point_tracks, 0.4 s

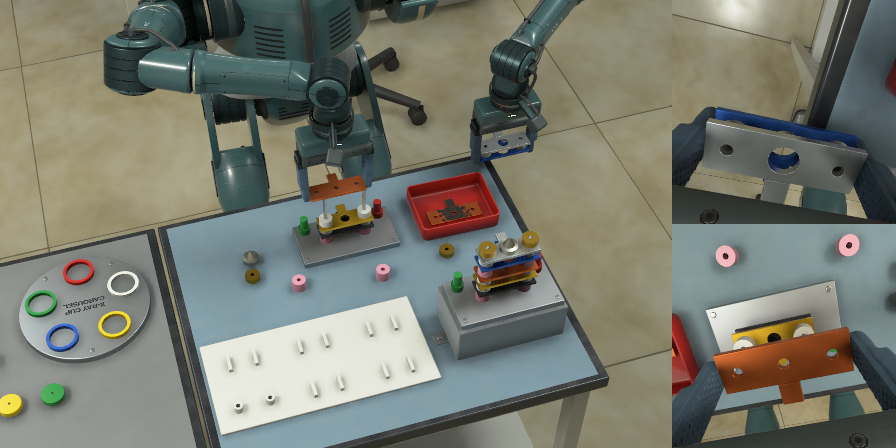R 1 -62 1822, 5 71 70, -96 23 -16, 93. L 304 -135 2045, 3 67 74, -96 22 -17, 93. Base. Camera 1454, -3 -67 -74
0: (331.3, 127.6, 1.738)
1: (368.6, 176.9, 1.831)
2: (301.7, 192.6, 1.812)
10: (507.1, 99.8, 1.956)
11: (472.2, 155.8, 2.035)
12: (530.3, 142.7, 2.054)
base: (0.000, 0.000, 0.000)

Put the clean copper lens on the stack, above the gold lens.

0: (338.3, 121.2, 1.751)
1: (373.5, 170.6, 1.844)
2: (310.5, 185.4, 1.827)
10: (507.0, 99.5, 1.955)
11: (474.7, 155.0, 2.036)
12: (527.8, 143.1, 2.053)
